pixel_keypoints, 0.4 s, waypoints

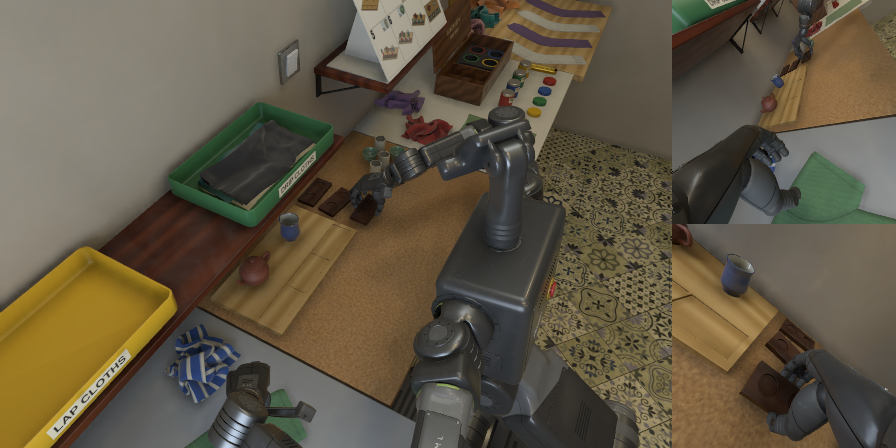R 93 -48 1462, -1 69 73, -88 -36 32, 51, tips 16 15 124, 21 81 125, 4 81 125, -13 81 122, -28 77 109. L -142 337 958, -1 62 79, 8 78 -62, 46, tips 15 -16 124, 21 -77 125, 4 -78 125, -13 -78 122, -28 -80 109. Base. Camera 1047, 0 -70 -72

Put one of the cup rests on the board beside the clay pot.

R523435472530487474513476472t501516497i500489499m500495499r500498500l500500500 L419722500426785498427731502t500500500i500500500m500500500r500500500l500500500 B500500500
